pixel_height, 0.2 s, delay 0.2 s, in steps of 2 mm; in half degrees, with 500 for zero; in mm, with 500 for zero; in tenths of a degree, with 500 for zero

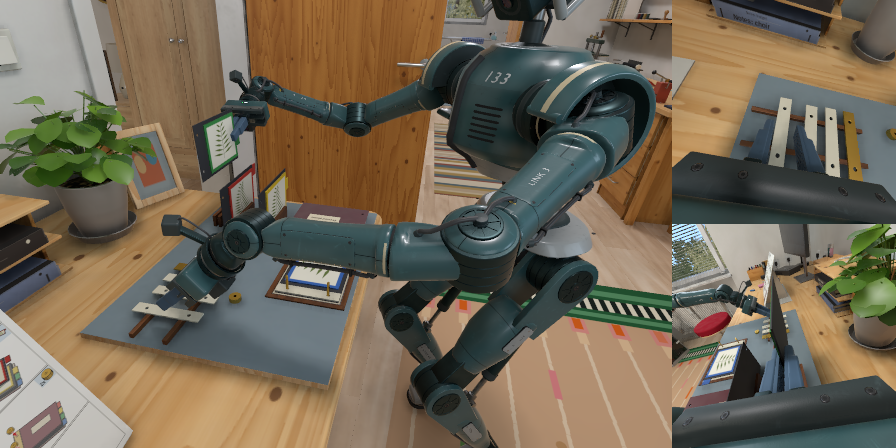R -246 271 926, -20 35 -92, -97 3 22, 4. L -260 420 502, -71 68 16, 22 0 98, 29. Base. Camera 1255, 1 48 88, 100 -3 0

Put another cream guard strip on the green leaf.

R250138491498504471496 L170302407500498500500 B500500500
